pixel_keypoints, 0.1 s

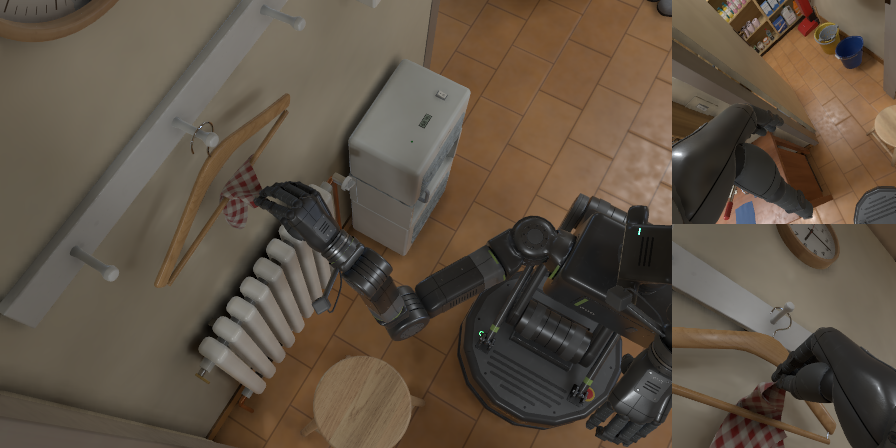R -127 -39 1152, -82 -40 41, -14 -55 -82, 0, tips 12 47 124, 21 50 126, 3 50 127, -12 47 121, -28 49 109. L 425 260 1010, 9 29 95, 52 -83 20, 96, tips 15 12 123, 21 -106 124, 4 -106 125, -13 -107 122, -28 -104 102. Camera 2447, -5 -36 -93

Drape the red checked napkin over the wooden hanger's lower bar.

R485519518431482515429470511t507527486i498482492m502489494r500500500l500501500 L800744500
